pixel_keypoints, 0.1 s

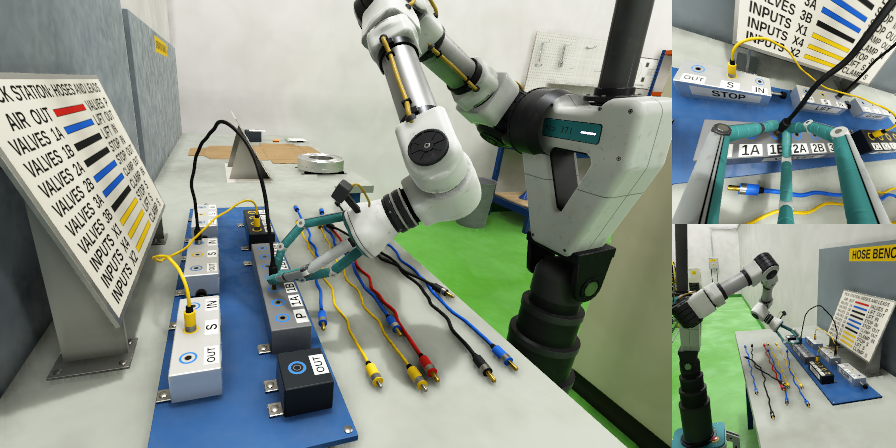R -93 80 584, -84 45 29, 16 -30 94, 7, tips 0 -15 199, 6 6 197, -1 6 196. Base. Camera 354, 6 -94 -35

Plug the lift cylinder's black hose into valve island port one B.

R502521499438588489446569519t500528489i475482486m521483487 B500500500
